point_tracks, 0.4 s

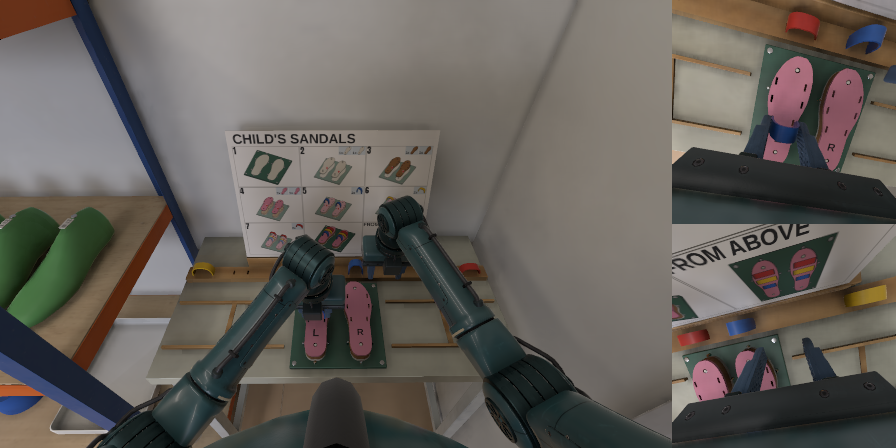R 108 110 701, 0 58 81, 100 0 0, 51. L -40 176 632, 0 58 82, 100 0 0, 35. Base. Head 0 43. Camera 625, 0 -73 -68
0: (391.3, 243.6, 0.604)
1: (367.6, 272.0, 0.701)
2: (399.1, 272.0, 0.701)
10: (311.6, 285.6, 0.534)
11: (328.9, 310.1, 0.632)
12: (301.6, 310.2, 0.632)
base: (0.000, 0.000, 0.000)
head: (0.001, 0.751)

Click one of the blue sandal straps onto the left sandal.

10: (311.1, 287.8, 0.539)
11: (327.2, 311.8, 0.637)
12: (302.4, 311.9, 0.637)
head: (0.000, 0.751)
